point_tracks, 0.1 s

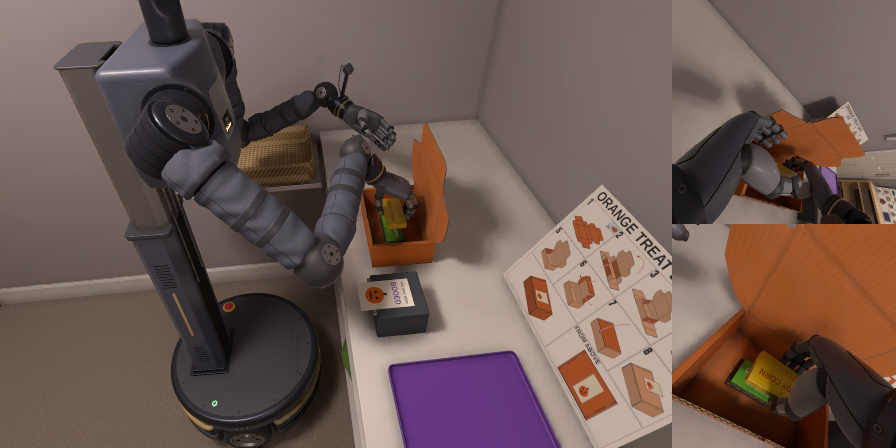R 153 -37 1102, 3 74 67, 100 -8 4, 45, tips 15 16 124, 21 76 125, 4 76 126, -13 76 122, -28 72 109. L 121 -240 1133, 28 71 -64, -87 -9 -48, 60, tips 15 -9 124, 21 -84 125, 4 -84 125, -12 -85 122, -28 -87 110. Base. Camera 1602, -3 -74 -67
0: (395.6, 171.7, 1.022)
1: (380.5, 210.1, 1.101)
2: (404.9, 208.2, 1.104)
3: (0.015, 0.016, 0.124)
4: (0.021, 0.076, 0.125)
5: (0.004, 0.076, 0.126)
6: (-0.013, 0.076, 0.122)
7: (-0.028, 0.072, 0.109)
10: (365.1, 111.0, 1.210)
11: (367.4, 132.0, 1.114)
12: (391.4, 137.6, 1.153)
13: (0.015, -0.009, 0.124)
14: (0.021, -0.084, 0.125)
15: (0.004, -0.084, 0.125)
16: (-0.012, -0.085, 0.122)
17: (-0.028, -0.087, 0.110)
base: (0.000, 0.000, 0.000)

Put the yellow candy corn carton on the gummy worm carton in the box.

0: (395.1, 181.4, 1.047)
1: (383.1, 217.9, 1.126)
2: (401.5, 216.4, 1.128)
3: (0.014, 0.028, 0.123)
4: (0.020, 0.069, 0.125)
5: (0.004, 0.072, 0.125)
6: (-0.013, 0.075, 0.122)
10: (365.1, 111.1, 1.210)
11: (367.4, 132.2, 1.114)
12: (391.3, 137.7, 1.152)
13: (0.015, -0.010, 0.124)
